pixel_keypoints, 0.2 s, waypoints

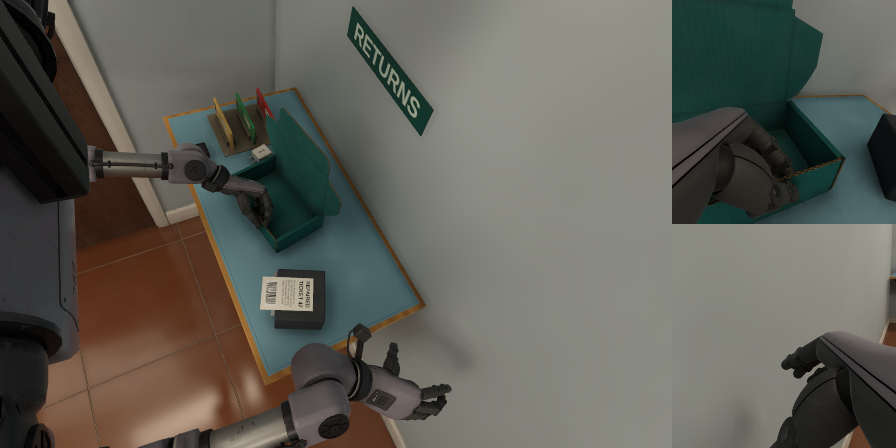R 152 272 727, 51 -4 86, 71 59 -39, 96, tips 15 -12 123, 26 105 124, 5 106 125, -16 106 122, -40 102 103. L -186 -4 971, 22 88 42, -85 38 -36, 0, tips 15 -39 125, 21 -55 125, 5 -53 125, -11 -51 123, -29 -49 109. Base. Camera 912, 14 -49 -86

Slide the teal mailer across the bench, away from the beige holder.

L410429500420498498430493501t500504500i500496500m500496500r500496500l499496500 B500500500
